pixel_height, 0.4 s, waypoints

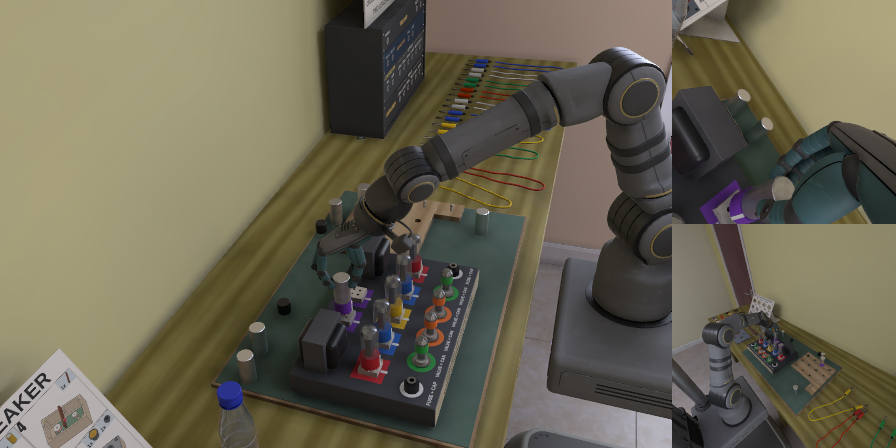R -27 645 804, -1 100 2, -99 -1 11, 19, tips 13 22 104, 18 53 105, 3 56 105. Base. Camera 781, -3 55 83, 100 5 0

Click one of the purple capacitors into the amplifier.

R340287123500500500485t500510498i499496499m500495498 B500500500
